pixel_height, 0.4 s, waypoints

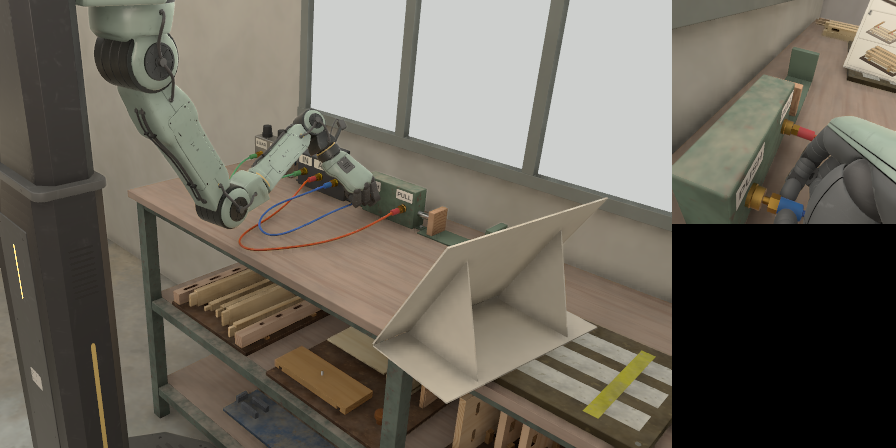R 106 654 1633, 24 91 34, 70 7 -71, 1, tips 20 41 127, 24 68 131, 8 55 75, -13 52 67. Base. Camera 694, 2 40 91, 100 -5 0

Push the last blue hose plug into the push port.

R364202040500500500499t503511495i502489494m500500499r500501499 B500500500
